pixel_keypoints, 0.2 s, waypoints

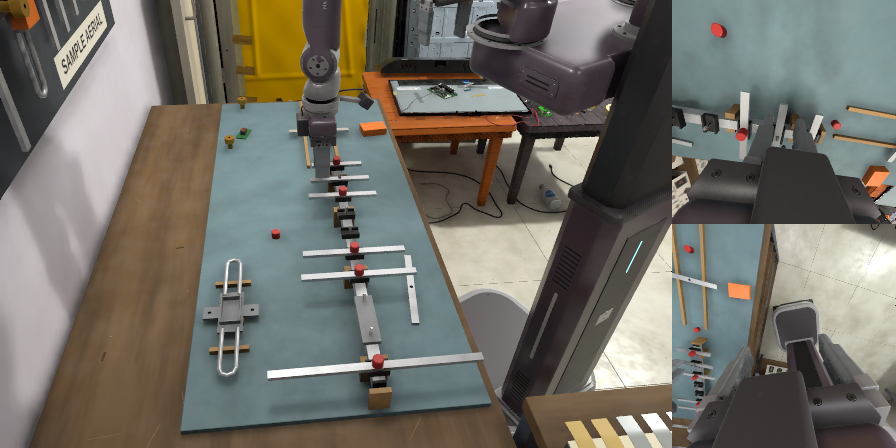R 239 -425 1184, -1 78 63, 85 -32 42, 94. L -29 -116 1061, -1 78 63, -11 -62 77, 30. Base. Camera 667, 2 -78 -63

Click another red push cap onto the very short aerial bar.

R613138500585224500623211500 L484318521484388520485408520 B500500500
